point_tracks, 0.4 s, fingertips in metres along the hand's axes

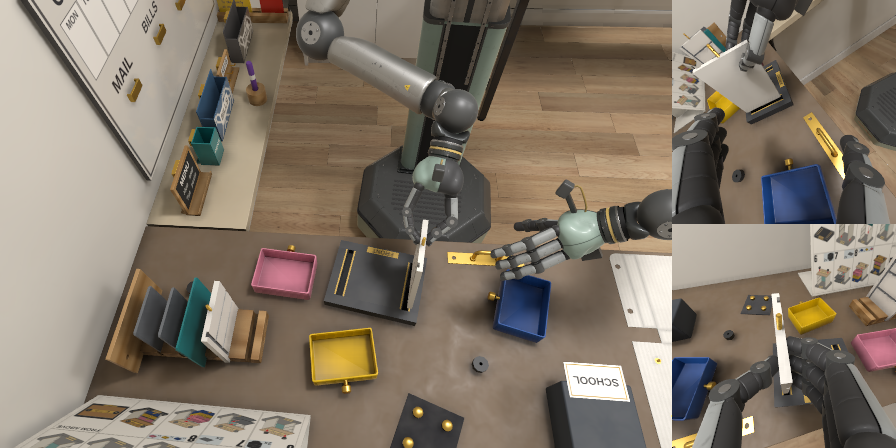R 163 22 800, -23 97 12, -96 -25 14, 4, tips 0 -12 144, 23 10 146, 0 10 146, -23 9 147. L 332 37 797, -73 22 65, 52 -44 73, 126, tips 0 76 145, 23 -74 147, 0 -74 147, -23 -74 147. Base. Camera 1661, -3 -51 -86
0: (438.6, 171.8, 0.786)
1: (428.2, 236.1, 0.799)
2: (415.6, 232.9, 0.802)
3 thumb: (0.000, -0.012, 0.144)
4 index: (0.023, 0.010, 0.146)
5 middle: (0.000, 0.010, 0.146)
6 ring: (-0.023, 0.009, 0.147)
10: (584.0, 229.4, 0.719)
11: (520.8, 225.5, 0.850)
12: (503.9, 262.8, 0.743)
13 thumb: (0.000, 0.076, 0.145)
14 index: (0.023, -0.074, 0.147)
15 middle: (0.000, -0.074, 0.147)
16 ring: (-0.023, -0.074, 0.147)
base: (0.000, 0.000, 0.000)

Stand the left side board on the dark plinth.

0: (439.7, 174.4, 0.789)
1: (426.1, 237.7, 0.803)
2: (415.8, 234.7, 0.806)
3 thumb: (0.000, 0.011, 0.132)
4 index: (0.023, -0.003, 0.141)
5 middle: (0.000, -0.003, 0.141)
6 ring: (-0.023, -0.004, 0.141)
10: (584.1, 229.3, 0.719)
11: (520.9, 225.5, 0.850)
12: (504.0, 262.7, 0.743)
